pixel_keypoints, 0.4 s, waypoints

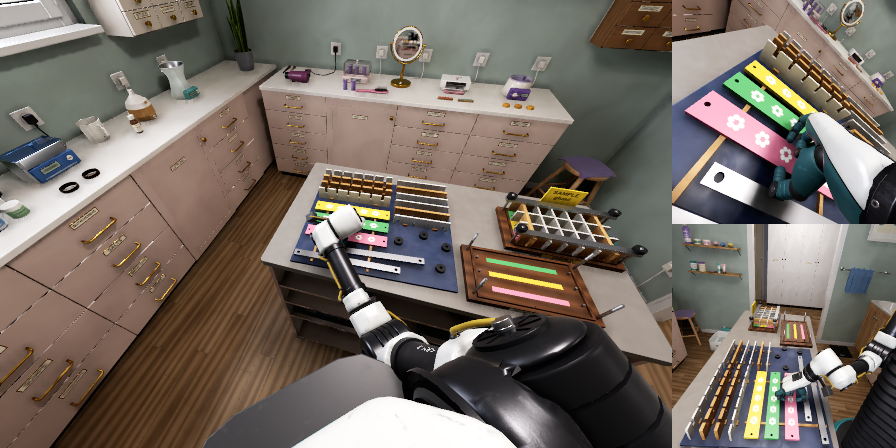R 34 45 844, 0 67 75, 21 -73 65, 24, tips 16 20 106, 17 74 107, 6 44 67, -10 40 60, -21 40 54. Base. Head -26 48. Camera 674, 0 -67 -75

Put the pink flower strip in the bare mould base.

R510471467508513476510504466t500505499i500495499m500501497r500501499l500501499 B500500500
